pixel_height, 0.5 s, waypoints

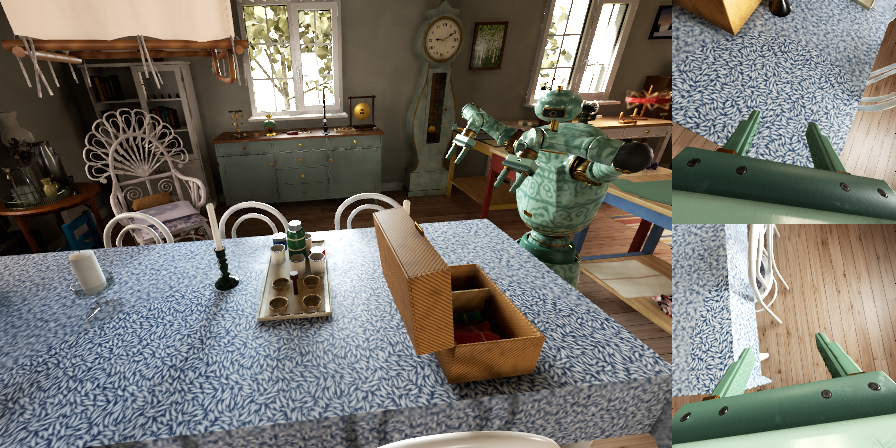R 579 433 1586, -49 87 -9, -19 -1 98, 80. L 634 430 1151, -54 81 -22, -38 0 92, 60. Base. Camera 683, -1 44 90, 100 3 0

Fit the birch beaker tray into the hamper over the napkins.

R452158250 L504186253 B504466541
